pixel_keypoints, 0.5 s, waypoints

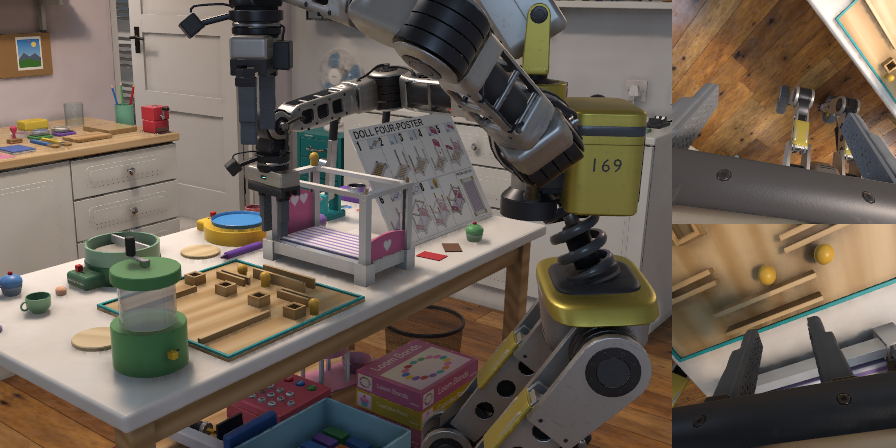R -122 7 1668, 0 96 28, -66 -21 73, 42. L -103 -128 1112, 0 96 27, 11 -27 96, 110. Base. Camera 580, 0 -96 -27

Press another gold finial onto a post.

R430470485443563487420553483 L420217500 B500500500
